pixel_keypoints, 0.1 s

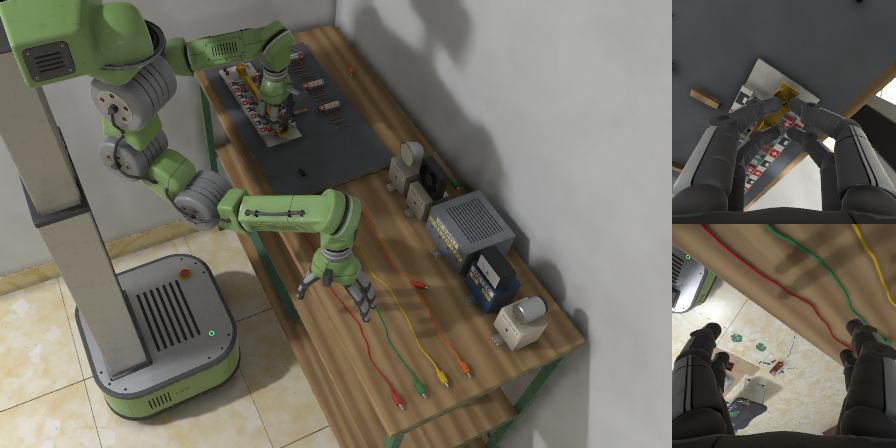R 0 157 1297, 0 69 72, 92 28 -26, 126, tips 18 -74 147, 18 74 147, -18 74 147, -18 -74 147. L -157 -275 1651, -5 61 79, -49 67 -56, 6, tips 18 12 146, 18 -10 146, -18 -12 146, -18 11 147. Base. Camera 1206, 6 -62 -78

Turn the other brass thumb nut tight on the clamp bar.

R500555500468594500532627500 L439295505437354503443342506t500498500i500490504m500500501r500500500 B500500500
